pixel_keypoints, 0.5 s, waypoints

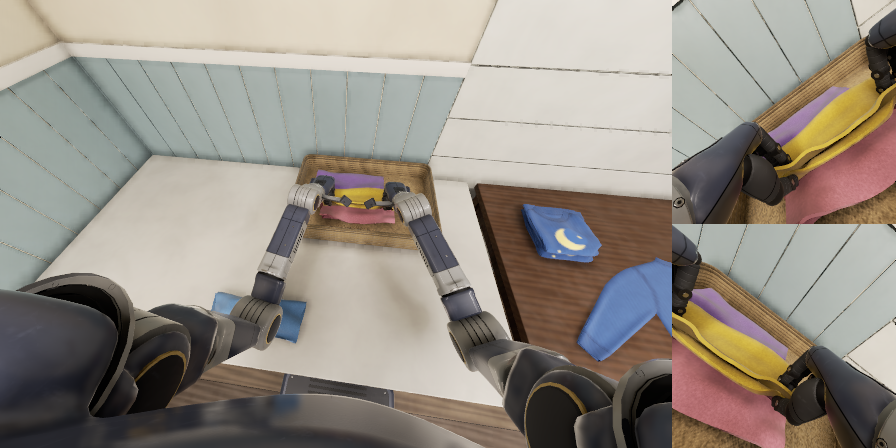R 174 -72 784, -4 34 94, 6 -94 34, 5, tips 15 32 124, 22 51 126, 4 53 125, -13 48 121, -27 49 109. L -19 -93 796, 12 35 93, -19 93 -32, 4, tips 17 -27 124, 21 -46 124, 4 -46 125, -12 -47 122, -27 -49 109. Base. Head 8 55. Camera 662, 0 -57 -82

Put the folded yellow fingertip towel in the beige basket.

R558444499548472500548466496t500507498i499498499m500504500r499508502l497508502 L488433499493463500494458496t499493498i500496501m500494500r499491501l497492502 B500500500 E500500
